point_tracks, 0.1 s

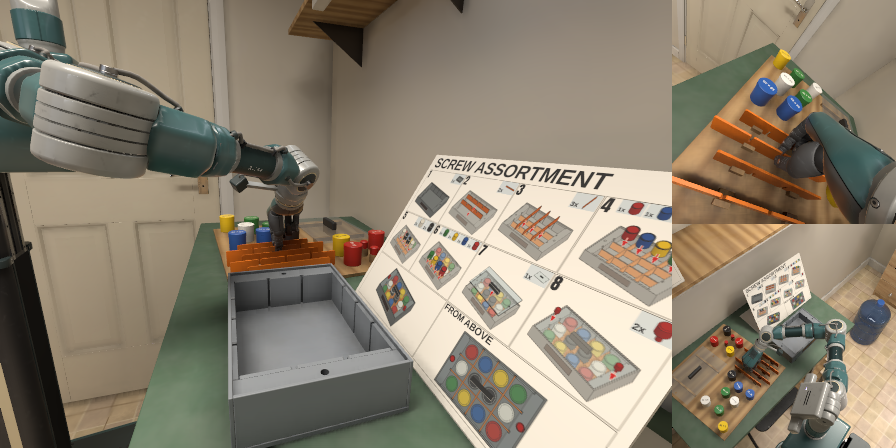R -136 55 748, -5 95 29, -34 -29 89, 0, tips 15 39 125, 16 56 126, 6 44 75, -10 40 67, -22 39 60. Base. Camera 1162, 3 -97 -25
0: (276.4, 196.3, 0.713)
1: (277.5, 248.3, 0.739)
2: (275.9, 245.2, 0.757)
3: (0.015, 0.039, 0.125)
4: (0.016, 0.056, 0.126)
5: (0.006, 0.044, 0.075)
6: (-0.010, 0.040, 0.067)
7: (-0.022, 0.039, 0.060)
base: (0.000, 0.000, 0.000)

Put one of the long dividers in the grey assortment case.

0: (276.2, 192.9, 0.711)
1: (277.3, 245.2, 0.738)
2: (275.8, 242.2, 0.756)
3: (0.015, 0.042, 0.124)
4: (0.016, 0.053, 0.125)
6: (-0.010, 0.039, 0.066)
7: (-0.021, 0.039, 0.060)
